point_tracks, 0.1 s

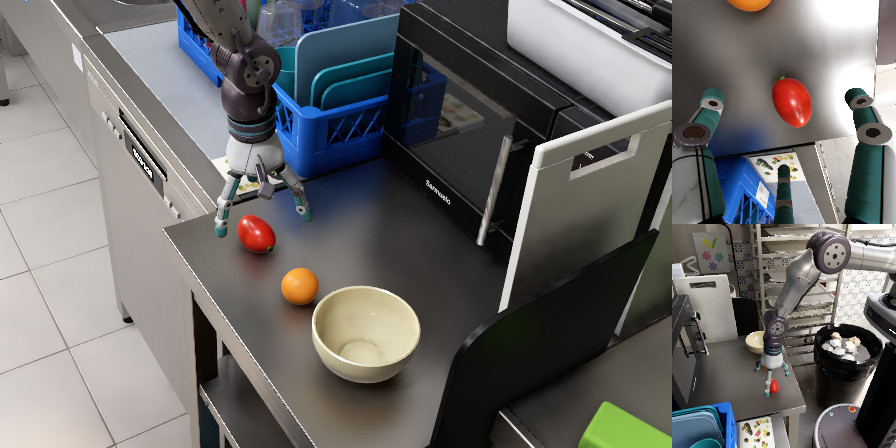R -103 -25 1058, 1 73 68, -96 -18 21, 119, tips 0 -66 124, 58 33 124, -58 33 124. Camera 733, 8 -76 -64
0: (252.2, 133.4, 0.976)
1: (308.0, 213.6, 1.044)
2: (212.1, 195.5, 1.072)
3: (0.000, -0.066, 0.124)
4: (0.058, 0.033, 0.124)
5: (-0.058, 0.033, 0.124)

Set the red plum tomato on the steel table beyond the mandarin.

0: (248.4, 109.0, 0.950)
1: (305.8, 193.1, 1.017)
2: (207.6, 175.1, 1.046)
3: (0.000, -0.068, 0.124)
4: (0.059, 0.034, 0.124)
5: (-0.060, 0.034, 0.123)
